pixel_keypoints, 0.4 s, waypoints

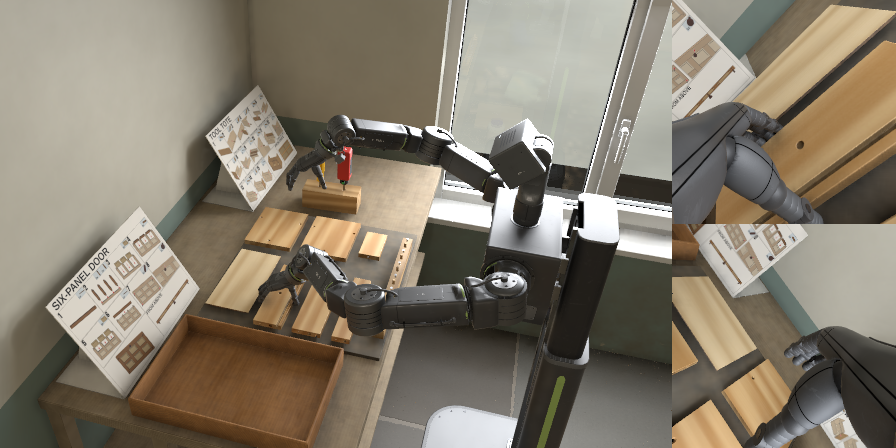R -85 -110 1979, -2 81 58, -100 2 -6, 81, tips 13 -11 103, 18 89 104, 3 89 105, -11 90 102, -24 88 85. L -157 211 1906, -2 80 59, 96 18 -21, 81, tips 12 9 104, 17 -89 104, 3 -88 106, -11 -89 103, -24 -86 87. Base. Camera 2134, 2 -81 -58

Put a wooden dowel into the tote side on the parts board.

R470389500t499501500i500500500m500500500r500500500l500500500 L443558498t500501500i501500500m500500500r501499500l500498499 B500500500
